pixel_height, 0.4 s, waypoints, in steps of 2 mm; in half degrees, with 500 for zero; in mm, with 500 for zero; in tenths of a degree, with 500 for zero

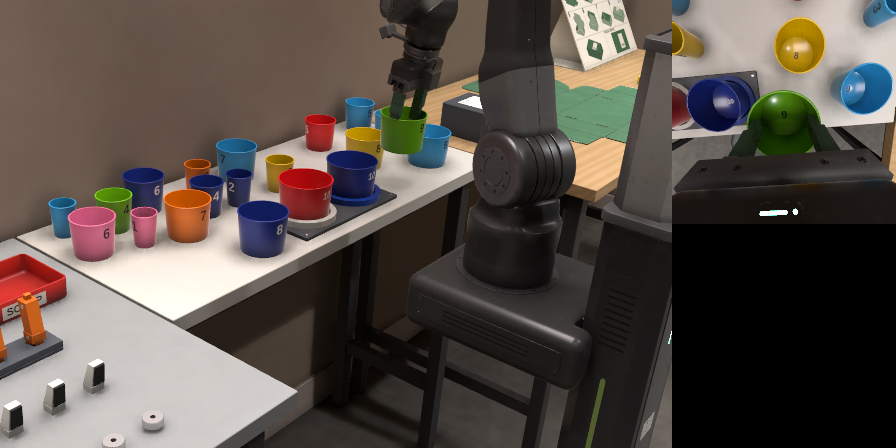R 166 538 1649, -13 99 10, 62 0 78, 62. Base. Camera 1478, 3 42 91, 100 -6 0

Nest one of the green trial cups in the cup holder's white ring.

R372117480500500500503 B500500500
